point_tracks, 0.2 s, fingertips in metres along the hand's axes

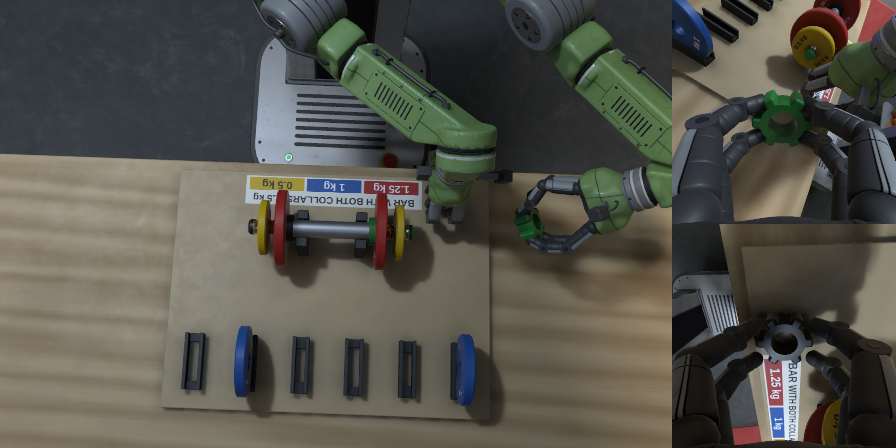R 176 -50 1335, 0 22 98, -4 97 -22, 45, tips 18 -31 146, 18 30 147, -18 30 147, -18 -30 146. L 298 -3 1213, -77 28 57, -38 -92 -7, 27, tips 18 21 146, 18 -22 146, -18 -25 146, -18 21 146. Base. Camera 1327, 0 -23 -97
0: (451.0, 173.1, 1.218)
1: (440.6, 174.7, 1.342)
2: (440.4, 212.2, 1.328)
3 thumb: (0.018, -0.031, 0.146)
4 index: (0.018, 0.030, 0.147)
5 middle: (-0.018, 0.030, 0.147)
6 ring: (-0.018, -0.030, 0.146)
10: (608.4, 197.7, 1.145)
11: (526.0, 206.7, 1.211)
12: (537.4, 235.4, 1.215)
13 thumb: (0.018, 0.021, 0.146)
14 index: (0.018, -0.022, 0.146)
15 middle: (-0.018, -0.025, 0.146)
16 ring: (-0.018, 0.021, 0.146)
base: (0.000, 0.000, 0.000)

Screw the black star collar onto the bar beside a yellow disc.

0: (449.7, 174.7, 1.226)
1: (439.7, 181.7, 1.348)
2: (439.5, 208.0, 1.338)
3 thumb: (0.018, -0.025, 0.145)
4 index: (0.018, 0.022, 0.145)
5 middle: (-0.018, 0.022, 0.145)
6 ring: (-0.018, -0.023, 0.144)
10: (608.5, 197.5, 1.145)
11: (527.9, 211.1, 1.212)
12: (535.7, 230.8, 1.214)
13 thumb: (0.019, -0.008, 0.132)
14 index: (0.016, 0.020, 0.122)
15 middle: (-0.020, 0.017, 0.124)
16 ring: (-0.020, -0.019, 0.123)
